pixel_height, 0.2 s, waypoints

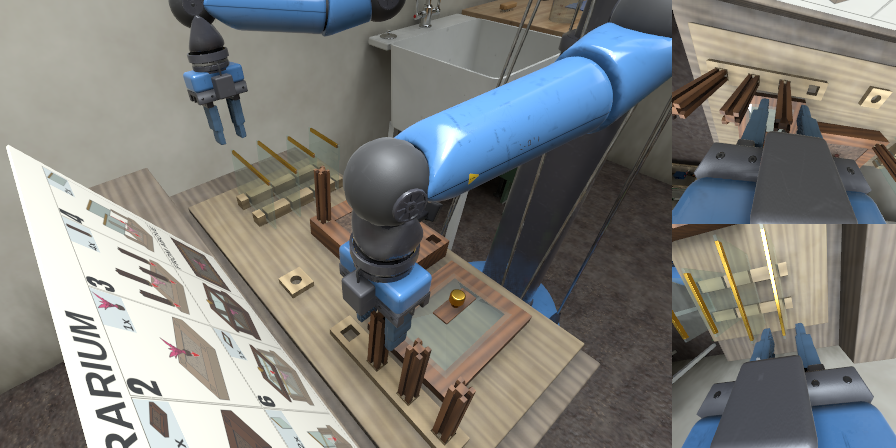R -213 361 675, 9 99 -12, -79 0 -62, 33. L 50 415 277, 4 100 4, -62 0 79, 42. Base. Camera 540, -1 67 75, 100 2 0

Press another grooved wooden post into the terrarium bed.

R229133178 L379332104 B500500500
